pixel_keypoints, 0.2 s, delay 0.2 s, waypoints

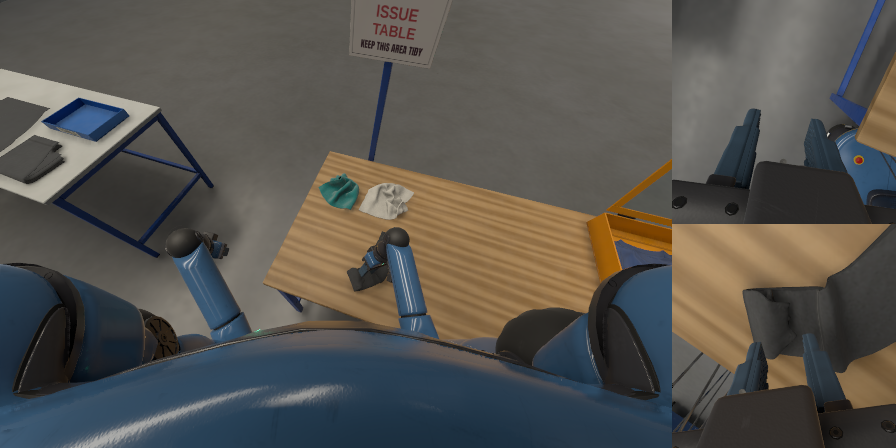R 118 178 850, -30 58 76, 87 -16 47, 34. L -403 89 763, -15 18 97, 97 24 11, 42. Base. Head 0 60. Camera 898, 0 -50 -87

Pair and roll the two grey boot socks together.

R527556477518576508533566487 L367533500 B500500500 E504496
